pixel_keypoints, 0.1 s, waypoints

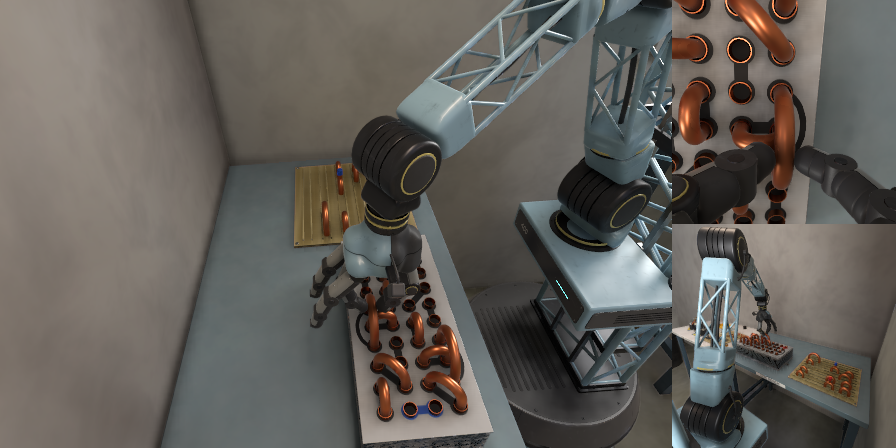R 62 130 659, -4 76 65, -100 1 -7, 13, tips 0 -19 175, 30 94 176, 0 17 178, -30 94 176. Base. Camera 694, -5 -75 -66

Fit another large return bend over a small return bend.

R542492522547572520521573519t500491500i500515492m500508499r500514492 B500500500
